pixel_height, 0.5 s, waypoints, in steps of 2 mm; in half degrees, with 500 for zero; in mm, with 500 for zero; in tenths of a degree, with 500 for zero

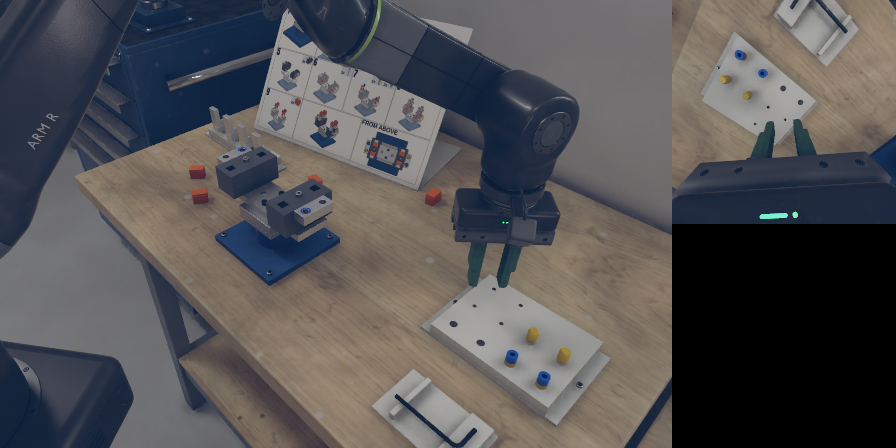R 192 481 490, -1 100 0, -100 -1 6, 26. Base. Camera 1386, 0 63 78, 100 1 0

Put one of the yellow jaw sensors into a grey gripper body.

R537318435500498499500
